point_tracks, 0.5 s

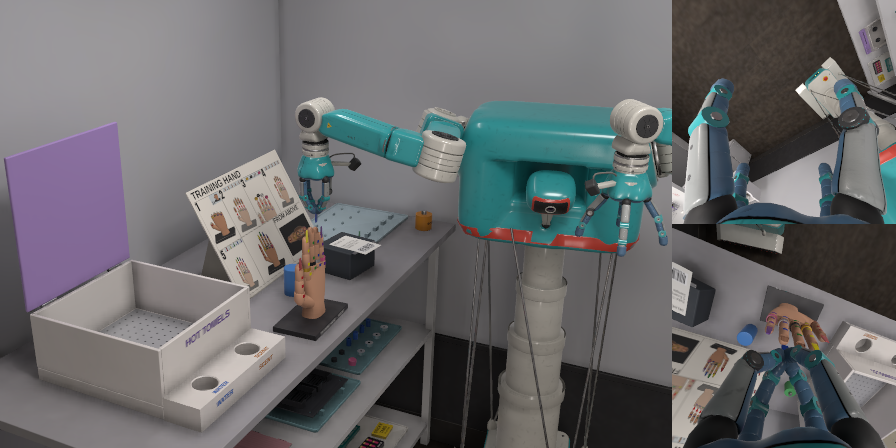R -45 -36 1902, 0 93 36, -78 22 -58, 0, tips 0 -6 123, 7 0 123, 0 7 123, -4 0 121. L 522 21 1543, 0 93 36, -96 -11 27, 126, tips 0 73 123, 73 0 123, 0 -73 123, -73 0 123. Base. Camera 921, 0 -93 -36
0: (314.6, 155.7, 1.859)
1: (318.6, 205.9, 1.908)
2: (311.5, 207.8, 1.896)
3: (0.000, -0.006, 0.123)
4: (0.007, 0.000, 0.123)
5: (0.000, 0.007, 0.123)
6: (-0.004, 0.000, 0.121)
10: (628.3, 171.8, 1.500)
11: (578.7, 230.0, 1.563)
12: (662.4, 238.8, 1.523)
13: (0.000, 0.073, 0.123)
14: (0.073, 0.000, 0.123)
15: (0.000, -0.073, 0.123)
16: (-0.073, 0.000, 0.123)
base: (0.000, 0.000, 0.000)

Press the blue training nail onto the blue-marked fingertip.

0: (319.5, 157.3, 1.856)
1: (320.3, 207.2, 1.908)
2: (313.5, 208.9, 1.896)
3: (0.000, 0.016, 0.107)
4: (-0.023, 0.000, 0.098)
5: (0.000, -0.024, 0.098)
6: (0.022, 0.000, 0.100)
10: (628.2, 171.9, 1.500)
11: (578.6, 230.2, 1.563)
12: (662.2, 239.0, 1.523)
